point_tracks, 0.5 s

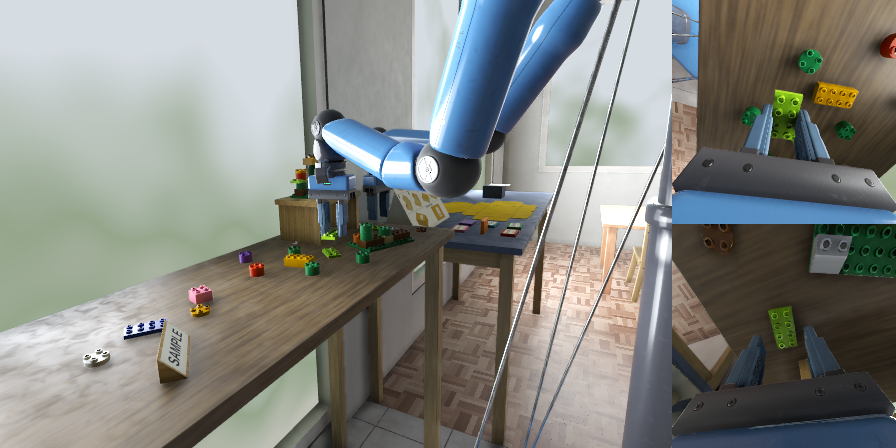R 131 -29 1248, 3 98 22, -64 19 -74, 50. L -5 14 909, 4 98 21, -92 -5 39, 31. Base. Camera 1198, -4 -98 -21
0: (377.2, 174.2, 1.223)
1: (384.0, 211.5, 1.275)
2: (371.1, 215.4, 1.222)
10: (330.7, 175.4, 0.884)
11: (322.4, 228.6, 0.919)
12: (343.3, 229.9, 0.899)
base: (0.000, 0.000, 0.000)

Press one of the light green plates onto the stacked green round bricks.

0: (377.1, 174.3, 1.223)
1: (383.9, 211.6, 1.275)
2: (371.0, 215.5, 1.223)
10: (354.2, 165.6, 0.963)
11: (352.4, 214.9, 0.996)
12: (358.7, 215.8, 0.982)
